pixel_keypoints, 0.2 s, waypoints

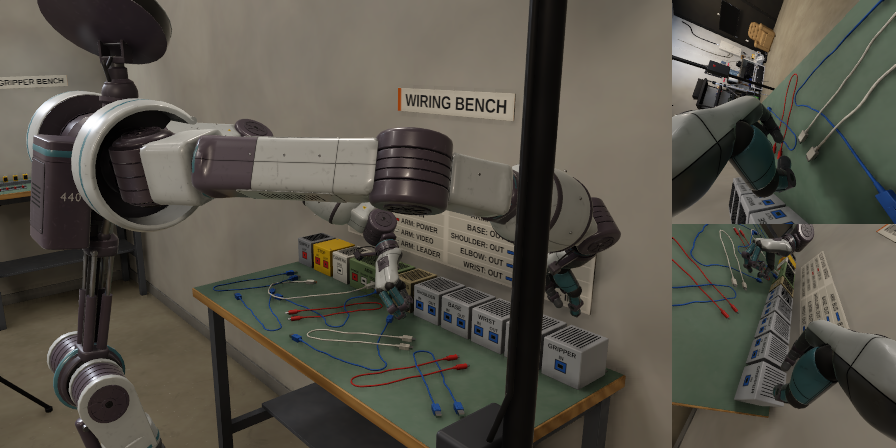R 497 173 1330, 37 85 38, -36 -24 90, 14, tips 21 34 153, 23 83 155, 8 54 93. L 187 235 1613, 53 84 4, 30 -24 92, 14, tips 24 -34 133, 26 -83 136, 9 -54 93. Base. Camera 739, -2 -96 -27

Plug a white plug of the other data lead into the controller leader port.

R714551500734623498721614502t500500500i500500500m500500500 L548591504572644502571651507t500500500i500500500m500500500 B500499500
